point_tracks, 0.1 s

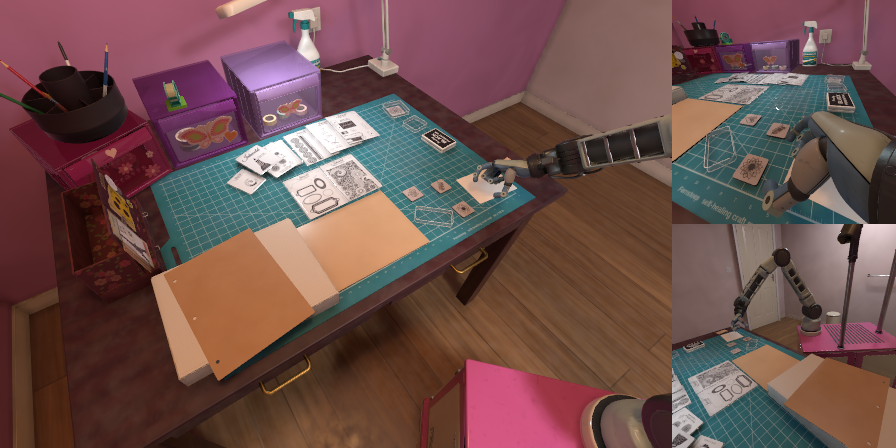R 404 -97 906, -59 74 33, -53 -66 54, 38, tips 13 5 96, 13 74 97, 5 37 63, -8 34 56, -18 33 50. Camera 1454, 0 -63 -78
0: (517.4, 151.5, 0.867)
1: (492.0, 193.8, 0.890)
2: (475.6, 181.1, 0.921)
3: (0.013, 0.005, 0.096)
4: (0.013, 0.074, 0.097)
5: (0.005, 0.037, 0.063)
6: (-0.008, 0.034, 0.056)
7: (-0.018, 0.033, 0.050)

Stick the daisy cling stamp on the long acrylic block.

0: (512.3, 155.6, 0.864)
1: (487.2, 198.2, 0.890)
2: (471.0, 185.3, 0.922)
3: (0.013, 0.004, 0.095)
4: (0.013, 0.075, 0.096)
5: (0.005, 0.036, 0.063)
7: (-0.017, 0.032, 0.050)
